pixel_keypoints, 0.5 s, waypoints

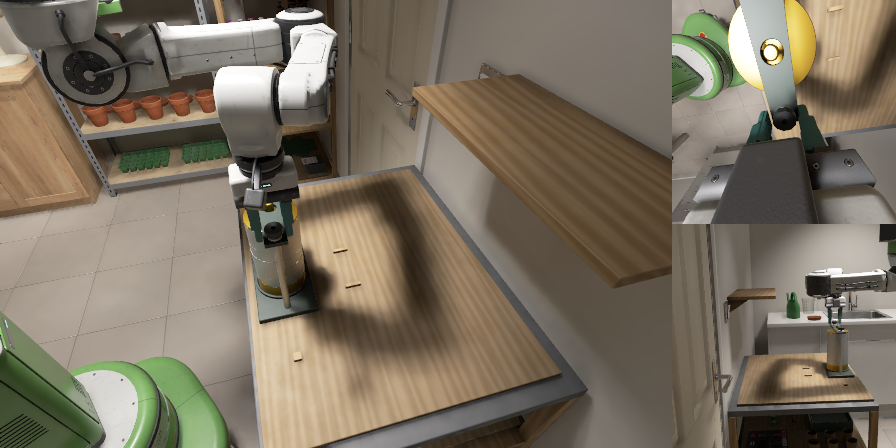R -105 8 604, 2 74 67, 97 -19 18, 40. Base. Camera 658, -2 -74 -67

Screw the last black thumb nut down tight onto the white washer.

R422384454410489457457476463 B500500501
